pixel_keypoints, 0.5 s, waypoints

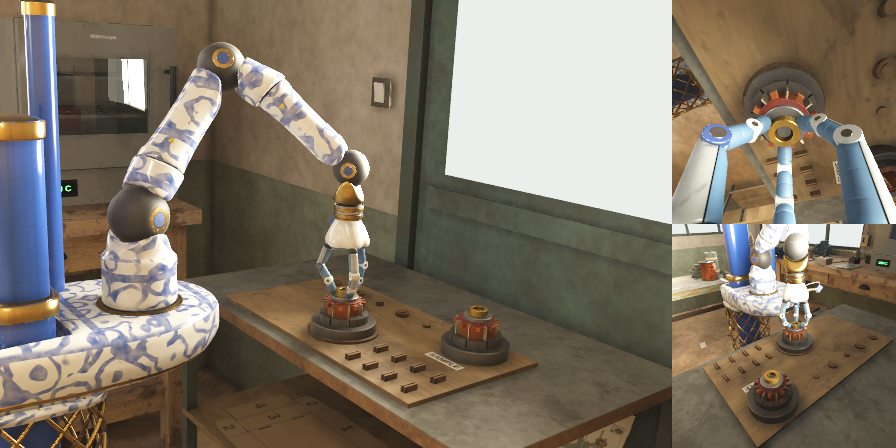R 19 133 1548, -4 97 22, 98 9 -20, 35, tips 0 -25 147, 22 13 147, -21 13 147. Base. Camera 583, 5 -97 -23

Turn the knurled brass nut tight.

R511510500501590504515597496t500519492i476486487m523485486 B500500500
